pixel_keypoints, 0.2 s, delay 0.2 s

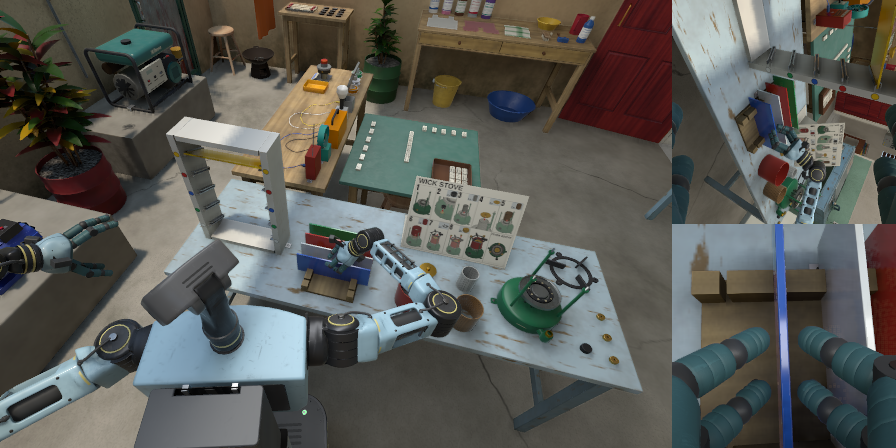R -10 138 1217, -53 41 74, 28 -74 61, 15, tips 18 -16 131, 19 16 131, -19 16 131, -19 -16 131. L -563 54 823, 48 -12 87, 28 -92 -28, 112, tips 19 66 131, 19 -66 131, -19 -66 131, -19 66 131. Base. Camera 1098, 3 -68 -73

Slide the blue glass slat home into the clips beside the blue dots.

R515541507496562509498555504i500500500m500500500r500500500 L210546500 B500500500
